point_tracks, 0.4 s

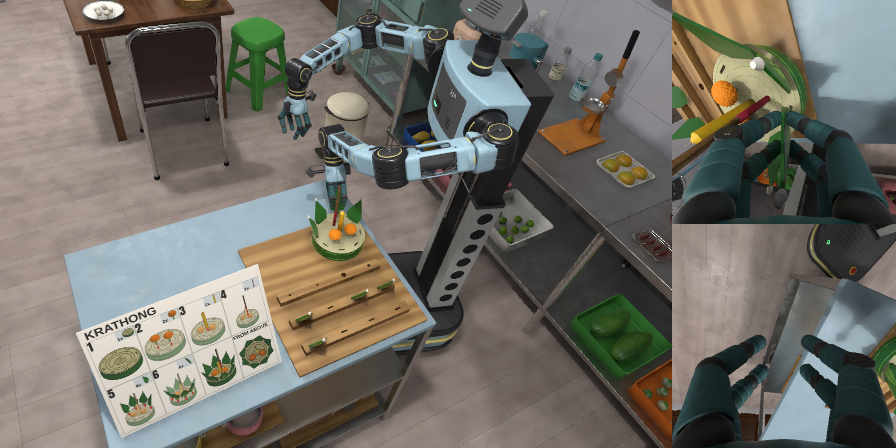R -148 -325 1757, -12 77 62, 73 49 -47, 36, tips 19 -26 131, 19 26 131, -19 26 131, -19 -26 131. L 5 -72 1621, 8 88 47, -16 -45 88, 0, tips 19 8 130, 19 -8 131, -19 -8 131, -19 8 131. Base. Camera 2076, 11 -65 -75
0: (295.3, 98.8, 1.682)
1: (287.4, 127.3, 1.770)
2: (298.4, 133.7, 1.744)
3: (0.019, -0.026, 0.131)
4: (0.019, 0.026, 0.131)
5: (-0.019, 0.026, 0.131)
6: (-0.019, -0.026, 0.131)
10: (333.6, 166.3, 1.565)
11: (336.0, 199.5, 1.630)
12: (337.0, 202.1, 1.612)
13: (0.019, 0.008, 0.130)
14: (0.019, -0.008, 0.131)
15: (-0.019, -0.008, 0.131)
16: (-0.019, 0.008, 0.131)
base: (0.000, 0.000, 0.000)

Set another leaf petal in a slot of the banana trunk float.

0: (295.3, 98.8, 1.682)
1: (287.4, 127.2, 1.770)
2: (298.5, 133.7, 1.744)
5: (-0.019, 0.025, 0.131)
6: (-0.019, -0.025, 0.131)
10: (333.2, 166.8, 1.564)
11: (336.1, 200.0, 1.629)
12: (337.1, 202.6, 1.611)
13: (0.018, -0.006, 0.123)
14: (0.019, 0.015, 0.117)
15: (-0.019, 0.017, 0.116)
16: (-0.019, -0.015, 0.116)
